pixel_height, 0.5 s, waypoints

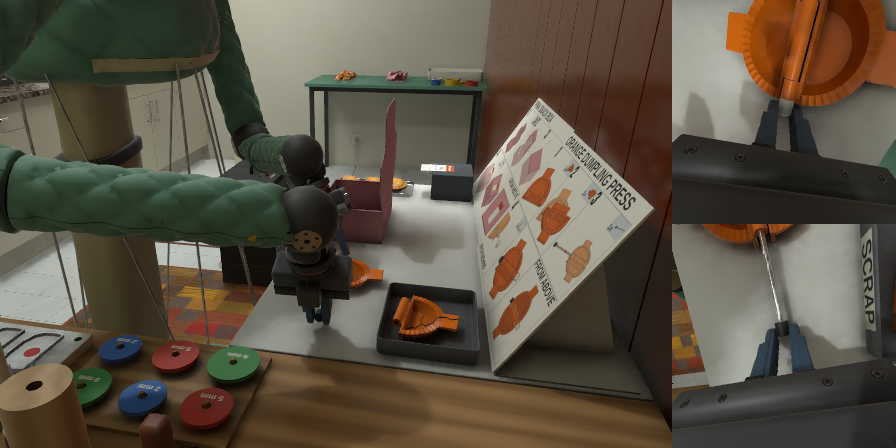R -29 442 681, 5 93 35, 99 0 -15, 15. L 6 447 919, 36 89 -26, -90 41 14, 15. Camera 472, 0 39 92, 100 0 0

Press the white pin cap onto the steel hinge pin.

R321300030494499468485 L338251026500499501491
